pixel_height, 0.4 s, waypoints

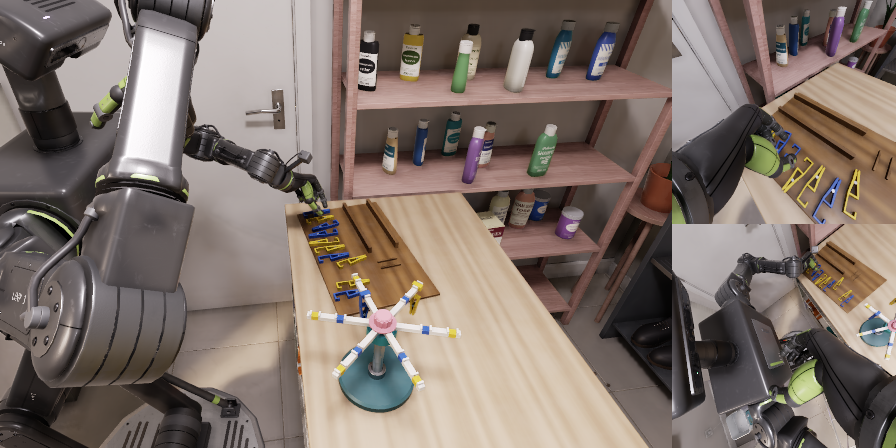R -275 232 526, -82 57 -1, 41 60 69, 49, tips 15 15 124, 21 79 125, 4 79 125, -12 80 122, -27 82 110. L -26 651 970, 52 84 -15, -24 -3 -97, 14, tips 15 -27 124, 15 -67 126, 6 -44 74, -10 -40 66, -21 -39 59. Base. Camera 759, 1 59 81, 100 -2 0

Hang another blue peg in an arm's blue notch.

R122128526500500501501t500500500i500500500m500500500r500500500l500501500 L305204063504446497501t500500500i501501500m501501499r500500499l500500500 B501501500
